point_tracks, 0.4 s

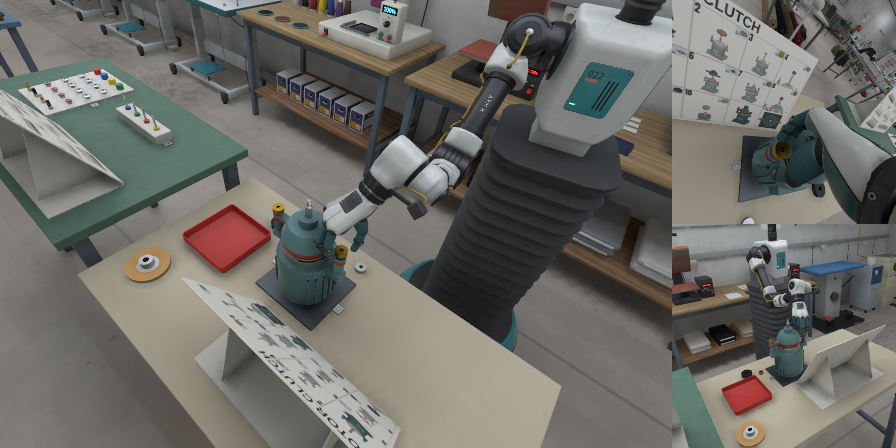R 11 54 714, -8 70 71, -92 22 -31, 38, tips 15 17 124, 24 70 125, 6 71 125, -10 40 66, -21 39 60. Base. Camera 770, 8 -70 -71
0: (346.3, 207.1, 0.629)
1: (353.0, 245.8, 0.723)
2: (327.4, 252.5, 0.705)
3: (0.015, 0.017, 0.124)
4: (0.024, 0.070, 0.125)
5: (0.006, 0.071, 0.125)
6: (-0.010, 0.040, 0.066)
7: (-0.021, 0.039, 0.060)
base: (0.000, 0.000, 0.000)

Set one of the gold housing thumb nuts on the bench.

0: (346.6, 207.2, 0.629)
1: (350.9, 246.7, 0.722)
2: (329.6, 251.5, 0.708)
3: (0.015, 0.023, 0.124)
4: (0.024, 0.072, 0.125)
5: (0.007, 0.072, 0.125)
